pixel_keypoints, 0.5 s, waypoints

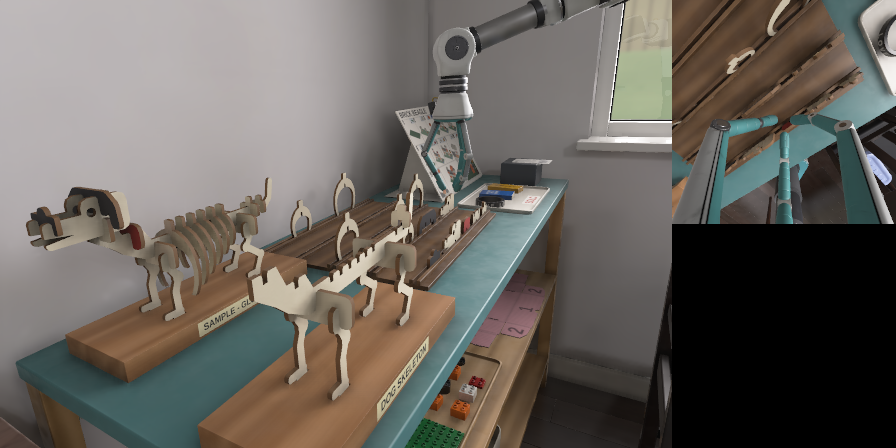R 263 -88 1023, 6 96 28, 98 -1 -18, 23, tips 0 -18 200, 15 9 199, -15 9 199. Base. Camera 342, -5 -96 -29

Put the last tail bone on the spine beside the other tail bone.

R649381605639451606654454598t500500500i500500500m500501500 B500500500
